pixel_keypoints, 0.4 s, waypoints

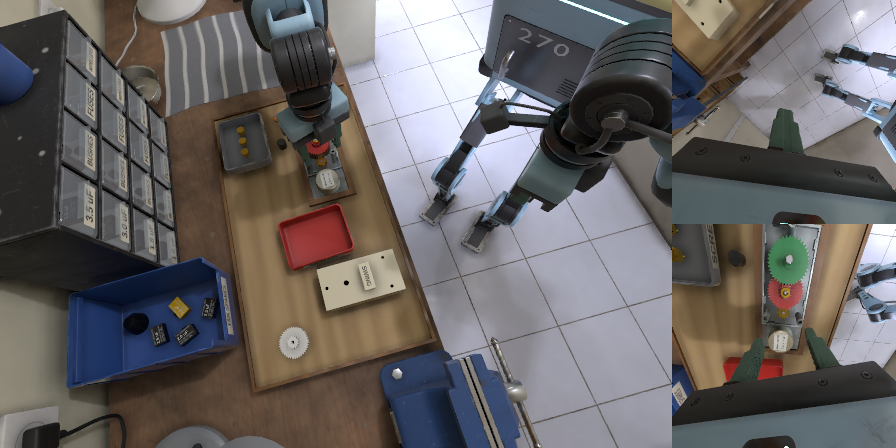R -29 -143 644, 8 36 93, 83 -54 13, 57. L 260 -42 468, 9 35 93, 58 -78 24, 0. Base. Camera 1532, -9 -34 -93

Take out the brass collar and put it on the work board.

R469307588460376581496361567 L732381500688444501680464499 B500500500
